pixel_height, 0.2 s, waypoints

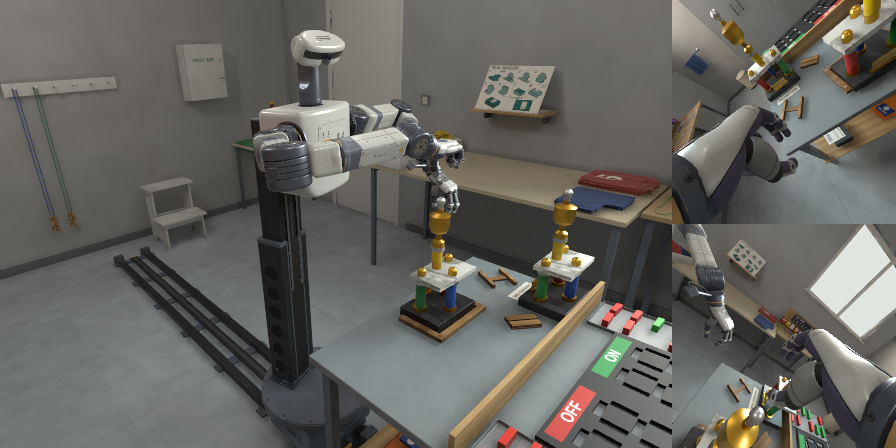R 297 339 1165, 34 88 32, 65 -47 60, 56, tips 15 11 124, 24 82 125, 6 82 125, -9 40 66, -21 39 59. L 371 573 1473, 0 100 0, -68 0 73, 35, tips 15 -22 124, 24 -72 125, 6 -72 126, -10 -40 66, -21 -39 60. Base. Camera 775, -1 38 92, 100 3 0

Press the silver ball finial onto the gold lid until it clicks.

R446171436500500500500t516508501i501510499m500505501r500500502l500500500 L442209202500500500501t500501500i500500500m500500500r500500500l500500500 B500500500
